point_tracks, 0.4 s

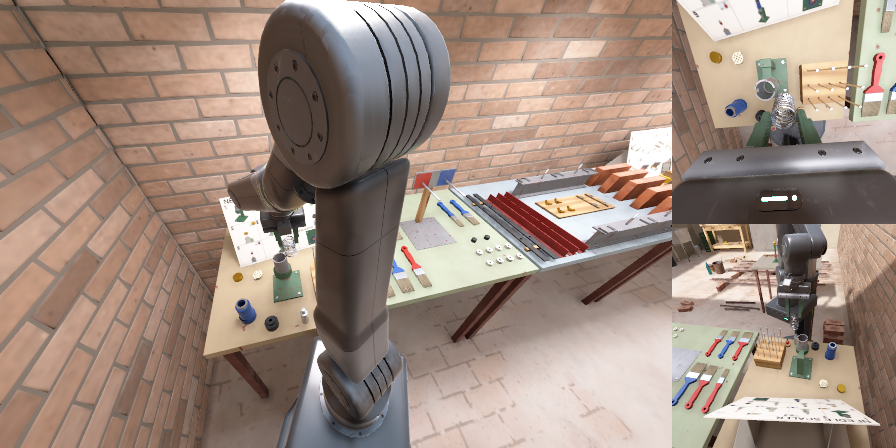R -142 48 665, -3 66 75, 97 -16 18, 37. Base. Camera 768, 0 -75 -66
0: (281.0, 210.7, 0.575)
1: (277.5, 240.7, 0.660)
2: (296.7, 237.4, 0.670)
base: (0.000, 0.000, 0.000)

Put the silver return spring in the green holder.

0: (266.8, 215.5, 0.598)
1: (266.1, 243.3, 0.685)
2: (282.9, 240.4, 0.694)
